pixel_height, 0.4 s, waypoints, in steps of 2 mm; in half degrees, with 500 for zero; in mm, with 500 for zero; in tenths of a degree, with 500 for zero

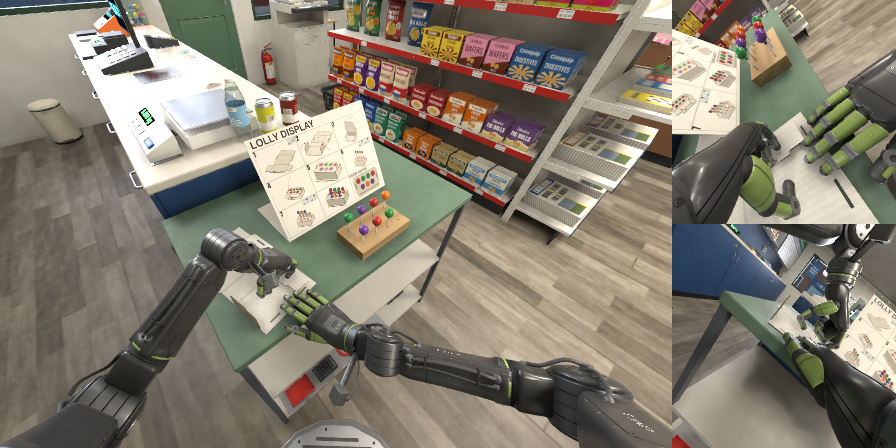R -56 651 260, -29 93 23, -74 -37 57, 30, tips 55 104 75, 27 143 97, 4 154 102, -17 145 98, -40 123 85. L -147 591 355, -10 99 -12, -62 -15 -77, 29, tips 16 -17 107, 16 -79 108, 6 -43 75, -10 -40 66, -22 -39 60. Base. Camera 1382, 0 72 70, 100 0 0

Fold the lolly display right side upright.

R315339353490502490485t500500501i500489510m503471522r499493508l499500500 L276285393500500500499t500500500i500503500m500500499r500500500l501500501 B500500500
